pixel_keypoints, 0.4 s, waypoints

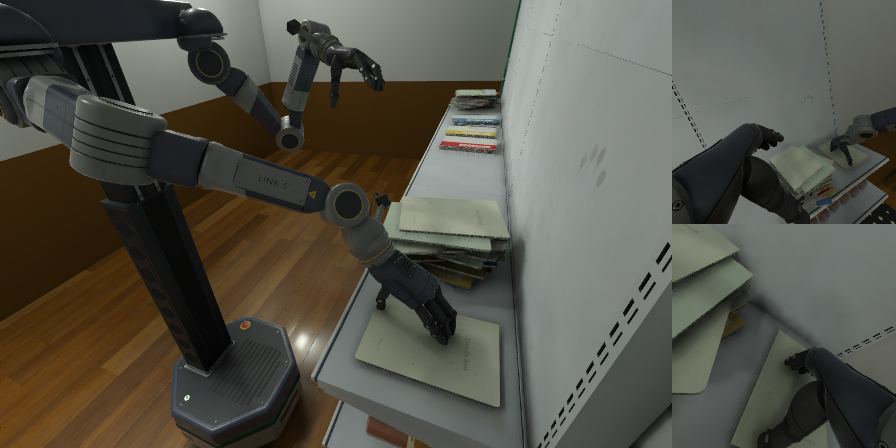R 134 161 542, 9 85 52, 88 18 -44, 96, tips 17 -11 122, 21 106 124, 4 107 125, -13 107 121, -28 104 102. L 37 -301 712, 9 99 -6, -74 11 66, 96, tips 15 12 123, 21 -106 124, 4 -106 125, -13 -107 122, -28 -104 102. Camera 452, -6 -84 -53

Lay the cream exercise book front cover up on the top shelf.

R577559510545623505603652517t497503500i500500500m501491501r500500500l501500500 L510231500
